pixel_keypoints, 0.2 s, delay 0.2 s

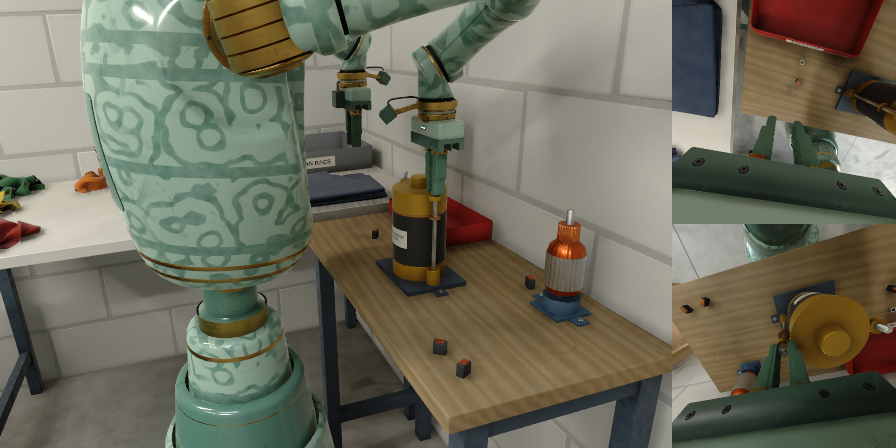R 177 -67 928, 5 94 33, -29 -31 91, 12. L 41 -192 1196, 4 94 34, 30 31 -90, 23. Base. Camera 1243, -4 -94 -34

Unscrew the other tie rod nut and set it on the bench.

R599341500604442512593441488 L516294500 B500500500
